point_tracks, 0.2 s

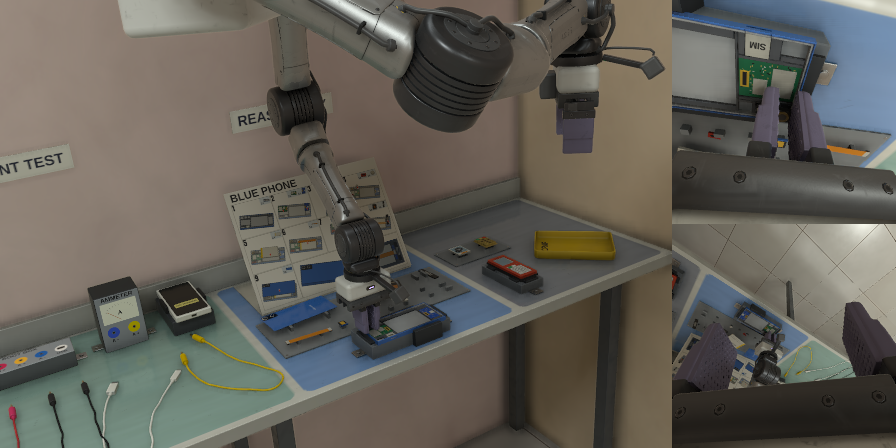R 345 -129 1005, 10 93 36, -20 38 -90, 94. L 60 191 1343, 10 93 36, -87 26 -42, 13. Camera 721, -10 -93 -36
0: (575.0, 49.6, 0.962)
1: (568.6, 124.1, 1.057)
2: (576.9, 144.5, 0.954)
10: (360.6, 265.6, 1.299)
11: (358.7, 324.3, 1.336)
12: (373.1, 319.0, 1.350)

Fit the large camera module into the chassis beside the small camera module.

10: (360.8, 265.8, 1.300)
11: (355.5, 325.7, 1.333)
12: (376.7, 317.9, 1.353)
